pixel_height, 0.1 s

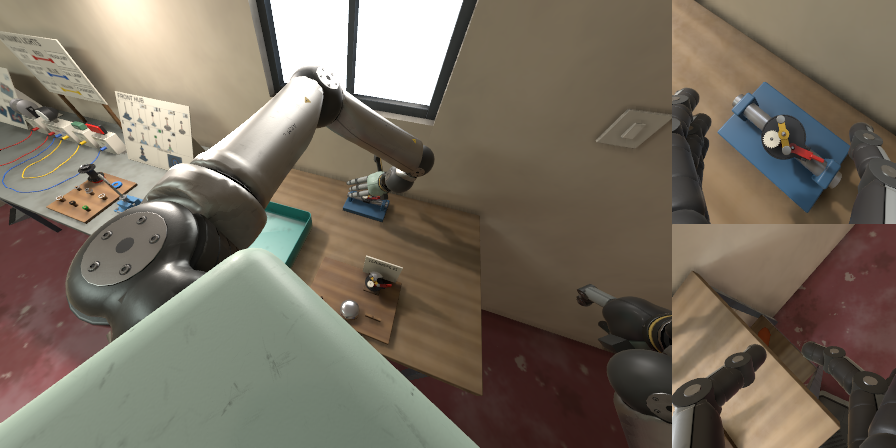R 498 446 123, 38 82 42, 45 24 -86, 30, tips 0 -25 145, 23 103 129, 0 23 147, -23 98 133. L 126 580 619, -20 73 65, 97 5 24, 122, tips 0 69 147, 23 -77 145, 0 -71 147, -23 -76 146. Base. Head 42 52. Camera 700, 0 79 61, 100 0 0

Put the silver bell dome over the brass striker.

R596313254500500500499t500501500i500500500m500499500r500504496 L369186120500500500504t500506499i500503501m500497499r500502501 B500500500 E499500
